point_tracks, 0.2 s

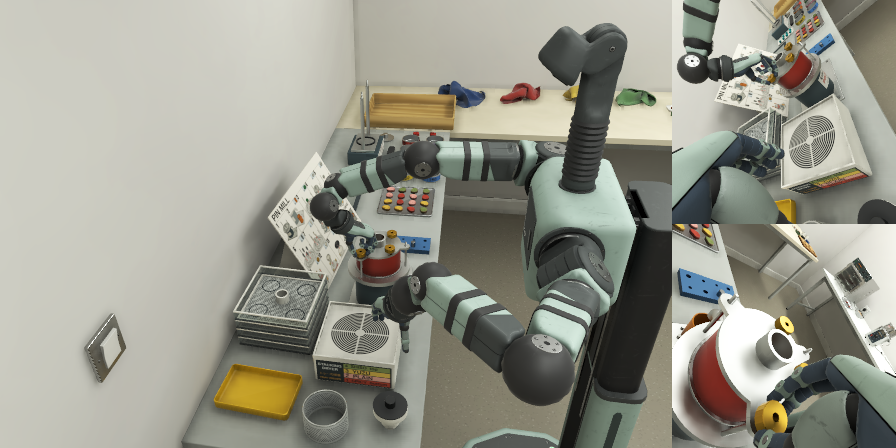R 67 75 1526, 6 83 55, 93 -24 27, 19, tips 12 23 104, 20 55 105, 5 54 105, -9 36 47. L 121 217 1159, 5 83 55, 31 51 -80, 81, tips 13 11 103, 18 -89 104, 3 -90 105, -11 -90 102. Base. Camera 1118, -5 -83 -55
0: (358.5, 213.1, 1.460)
1: (353.3, 252.8, 1.521)
2: (366.8, 249.0, 1.532)
3: (0.012, 0.023, 0.104)
4: (0.020, 0.055, 0.105)
5: (0.005, 0.054, 0.105)
6: (-0.009, 0.036, 0.047)
10: (394.8, 284.2, 1.093)
11: (404.4, 346.9, 1.119)
12: (385.0, 314.2, 1.199)
13: (0.013, 0.011, 0.103)
14: (0.018, -0.089, 0.104)
15: (0.003, -0.090, 0.105)
16: (-0.011, -0.090, 0.102)
base: (0.000, 0.000, 0.000)

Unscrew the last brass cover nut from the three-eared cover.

0: (358.1, 212.9, 1.459)
1: (355.4, 252.0, 1.521)
2: (363.8, 249.4, 1.529)
3: (0.013, 0.040, 0.098)
4: (0.018, 0.045, 0.102)
5: (0.005, 0.046, 0.102)
6: (-0.009, 0.036, 0.048)
10: (394.7, 284.1, 1.093)
11: (404.3, 346.8, 1.119)
12: (384.9, 314.1, 1.200)
13: (0.013, 0.010, 0.103)
14: (0.018, -0.090, 0.104)
base: (0.000, 0.000, 0.001)
